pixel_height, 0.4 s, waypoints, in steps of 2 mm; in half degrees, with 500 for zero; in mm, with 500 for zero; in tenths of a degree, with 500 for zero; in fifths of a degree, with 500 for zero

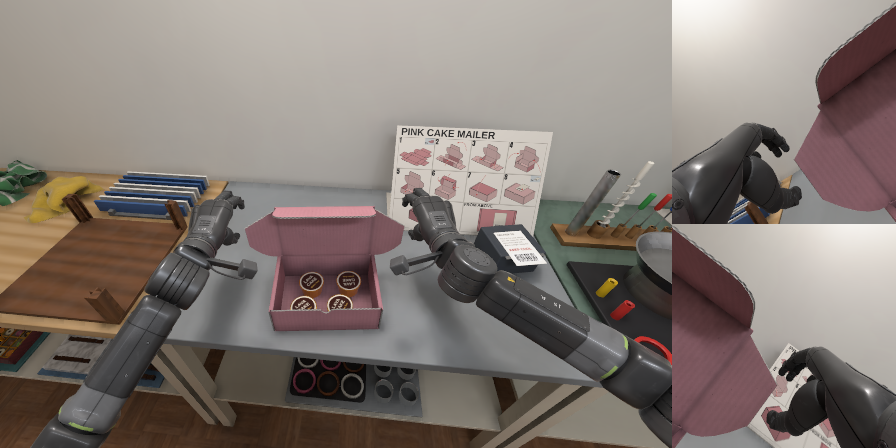R 171 441 516, -8 70 71, -8 -71 70, 52, tips 15 13 125, 24 80 125, 6 80 126, -10 40 66, -21 39 59. L -221 439 503, 3 69 72, -3 72 -69, 52, tips 15 -13 124, 24 -80 125, 6 -80 126, -10 -40 66, -21 -39 60. Base. Head -3 39. Camera 1381, 0 67 75, 100 0 0

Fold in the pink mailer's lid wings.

R409217471501501500502t500497500i500503500m500503500r500500499l499500500 L237219471501499500501t500502500i500497500m500498500r499500500l500500500 B500500500
